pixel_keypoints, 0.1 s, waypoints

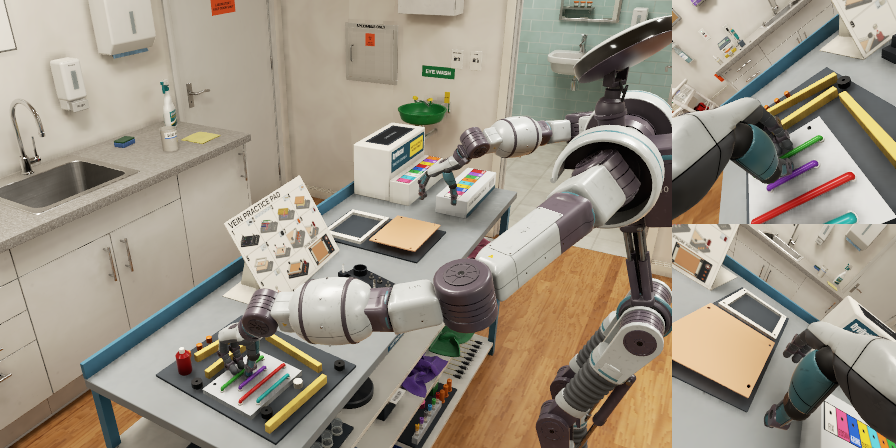R 375 -97 2199, 3 90 44, -85 -21 49, 100, tips 22 -2 153, 30 119 155, 6 119 154. L -235 362 1503, 3 90 44, 81 23 -53, 16, tips 21 -40 153, 34 -76 155, 9 -76 154. Base. Camera 1023, -3 -90 -44

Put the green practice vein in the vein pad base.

R602413500615463501586455499t500500500i500500500m500499500 L402654500410716502402710498t500495500i500505500m500505500 B500500500
